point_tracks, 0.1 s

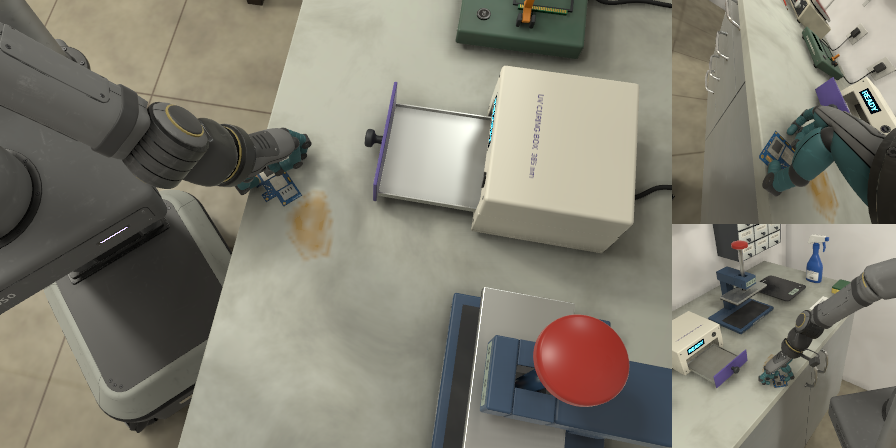R -78 -63 767, 0 39 92, 84 -49 21, 27, tips 13 12 91, 13 67 91, 5 37 62. Camera 689, -6 -35 -93
0: (263.3, 121.9, 0.656)
1: (256.9, 182.3, 0.762)
2: (289.4, 164.4, 0.772)
3: (0.013, 0.012, 0.091)
4: (0.013, 0.067, 0.091)
5: (0.005, 0.037, 0.062)

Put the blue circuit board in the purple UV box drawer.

0: (263.9, 122.9, 0.660)
1: (258.5, 182.2, 0.766)
2: (287.2, 166.5, 0.775)
3: (0.014, 0.016, 0.091)
4: (0.014, 0.062, 0.092)
